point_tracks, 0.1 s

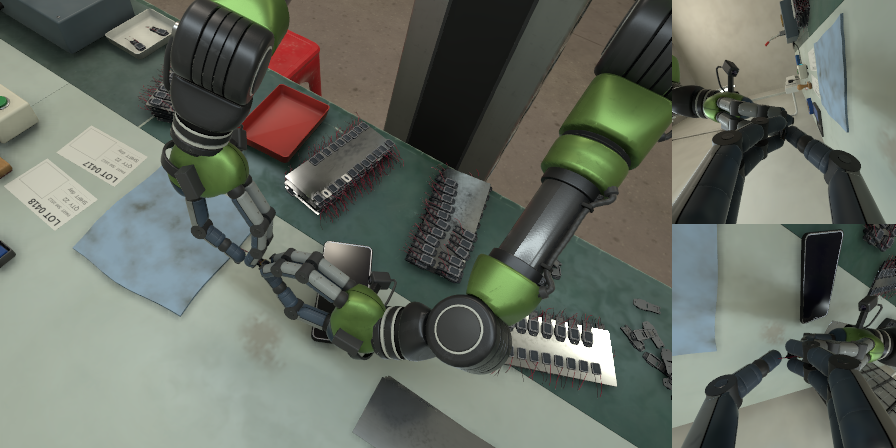R -111 32 566, 26 82 51, 94 -10 -32, 5, tips 0 -11 146, 12 10 147, -12 10 147. L -73 59 565, -86 -49 16, -29 72 63, 0, tips 0 9 145, 12 -7 146, -12 -6 147. Camera 621, 9 -54 -84
0: (203.5, 162.2, 0.505)
1: (234.8, 250.1, 0.570)
2: (252.5, 248.5, 0.562)
3: (0.000, -0.011, 0.146)
4: (0.012, 0.010, 0.147)
5: (-0.012, 0.010, 0.147)
10: (360.5, 322.4, 0.546)
11: (273.2, 276.4, 0.571)
12: (276.6, 265.7, 0.559)
13: (0.000, 0.009, 0.145)
14: (0.012, -0.007, 0.146)
15: (-0.012, -0.006, 0.147)

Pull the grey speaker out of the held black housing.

0: (203.6, 162.3, 0.504)
1: (235.8, 250.0, 0.570)
2: (251.1, 248.6, 0.563)
3: (0.000, -0.010, 0.145)
4: (0.012, 0.008, 0.146)
10: (360.6, 322.3, 0.546)
11: (273.2, 276.3, 0.571)
12: (276.6, 265.6, 0.559)
13: (0.000, 0.004, 0.144)
14: (0.012, -0.005, 0.145)
15: (-0.012, -0.002, 0.145)
